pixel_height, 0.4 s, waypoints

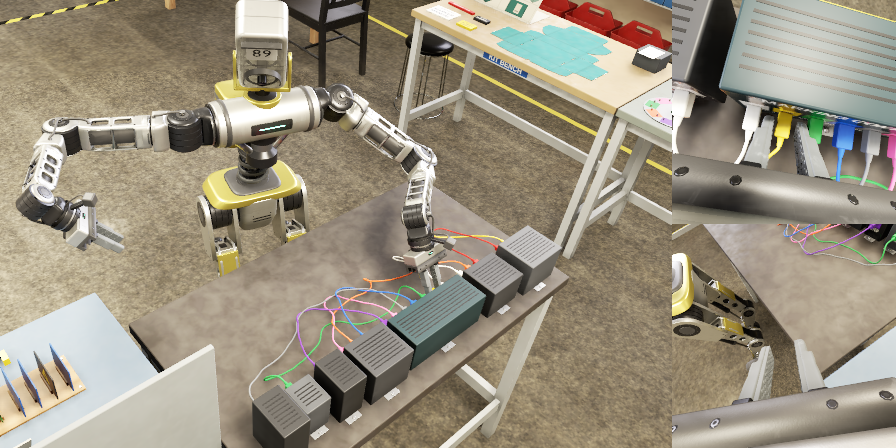R -437 1061 1126, 68 70 20, 29 0 -96, 26. L 353 1226 1193, 34 86 -37, -75 1 -66, 25. Base. Camera 1289, 5 65 76, 100 -8 0

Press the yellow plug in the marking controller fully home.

R116241228500501501500 L433288060499499500475 B500500500
